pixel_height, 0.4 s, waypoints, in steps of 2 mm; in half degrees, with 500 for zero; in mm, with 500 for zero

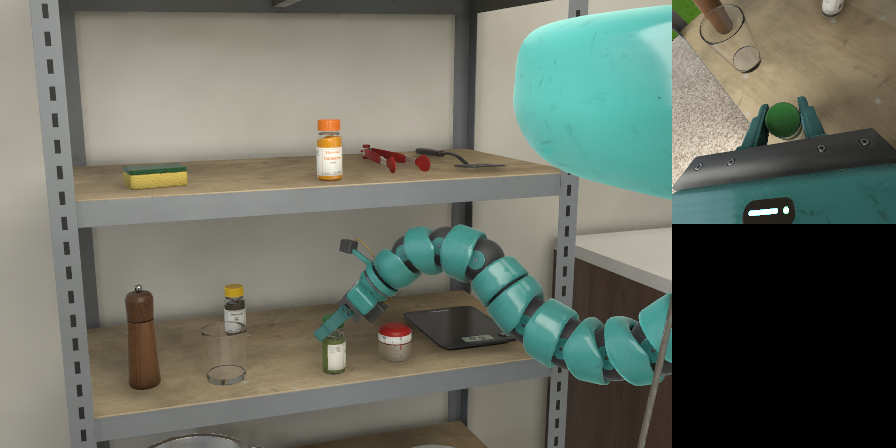R -25 451 1252, -70 69 19, 27 1 96, 38. Camera 1328, 0 20 98, 100 1 0

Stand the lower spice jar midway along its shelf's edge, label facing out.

R325325441500527500487
